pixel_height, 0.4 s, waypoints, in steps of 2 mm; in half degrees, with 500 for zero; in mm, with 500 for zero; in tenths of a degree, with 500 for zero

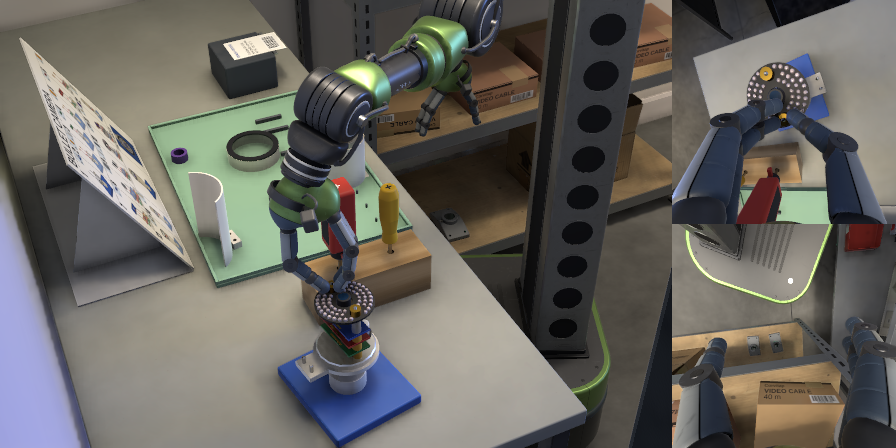R 211 1246 1882, -6 99 -15, -91 -12 -39, 126, tips 0 -75 146, 12 74 147, -12 74 147. L -45 850 925, 24 93 -29, -97 22 -11, 5, tips 0 12 146, 12 -10 146, -12 -10 146. Base. Camera 1902, -3 63 77, 100 4 0

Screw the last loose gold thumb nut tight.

R448123328i500500500m500500500 L329277527501500500495t500499499i500500500m500511496 B500500500
